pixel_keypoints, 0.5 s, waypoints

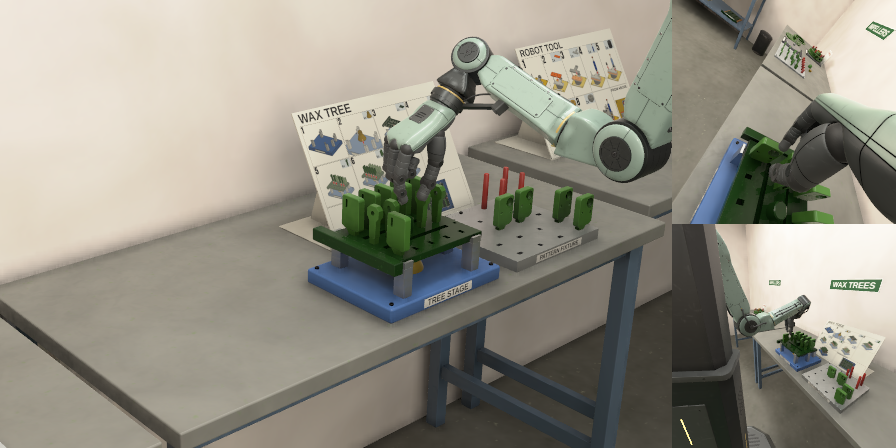R 138 -55 1926, -8 93 37, -84 14 -53, 12, tips 20 34 149, 21 77 150, 8 53 86, -13 49 78. Base. Camera 863, 2 -92 -38

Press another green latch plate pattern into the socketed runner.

R624332558624423553610421561t500500500i500499500m500500504r500499501 B500500500
